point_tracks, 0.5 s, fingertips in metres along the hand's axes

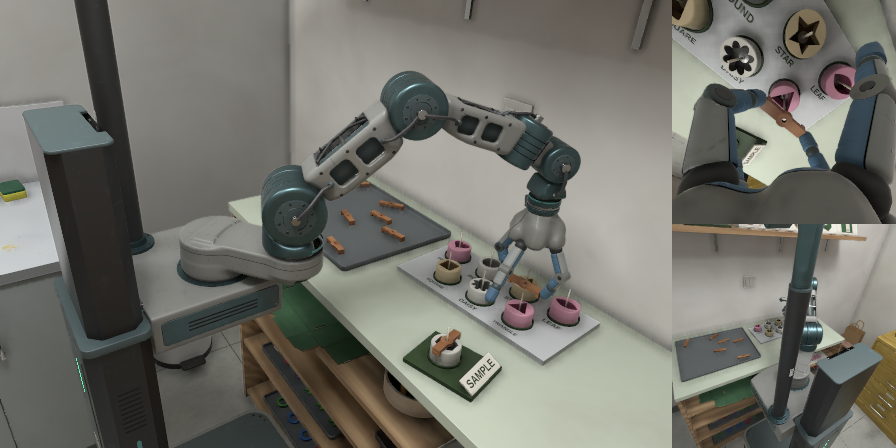R 386 114 1088, -3 89 46, 60 39 -70, 71, tips 0 -44 157, 112 0 148, 0 46 157, -112 0 148. Base. Camera 713, 3 -88 -47
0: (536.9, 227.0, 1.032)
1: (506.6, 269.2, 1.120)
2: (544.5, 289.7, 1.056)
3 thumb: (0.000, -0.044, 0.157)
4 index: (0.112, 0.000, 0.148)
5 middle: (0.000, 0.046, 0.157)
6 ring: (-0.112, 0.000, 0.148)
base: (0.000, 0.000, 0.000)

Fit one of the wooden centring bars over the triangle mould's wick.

0: (532.1, 246.4, 1.055)
1: (505.8, 287.9, 1.137)
2: (536.5, 305.5, 1.084)
3 thumb: (0.000, -0.041, 0.157)
5 middle: (0.000, 0.040, 0.156)
